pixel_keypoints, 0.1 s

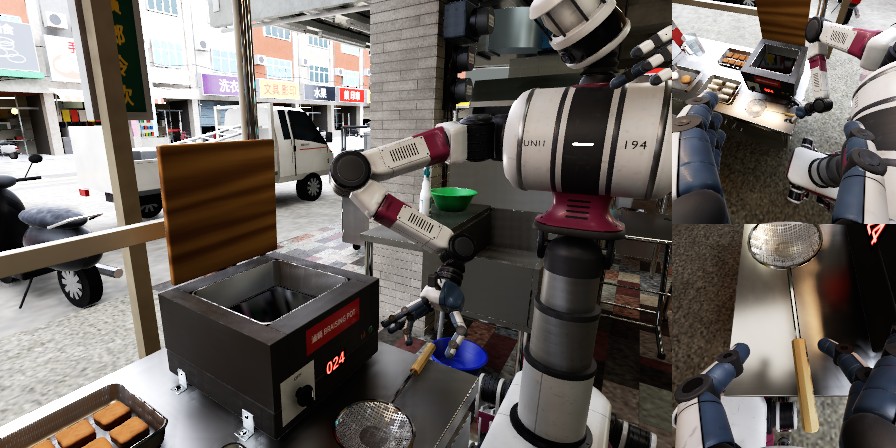R 203 262 850, -38 85 -37, -83 -13 55, 73, tips 0 -47 145, 23 103 129, 0 44 147, -23 103 129. L 464 -235 606, -77 50 40, 36 -16 92, 126, tips 0 76 145, 23 -74 147, 0 -74 147, -23 -74 147. Camera 542, -2 -97 -25

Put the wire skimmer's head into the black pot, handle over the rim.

R604617505604699513573684499t500511500i500500500m500488500r500500500 L873192500
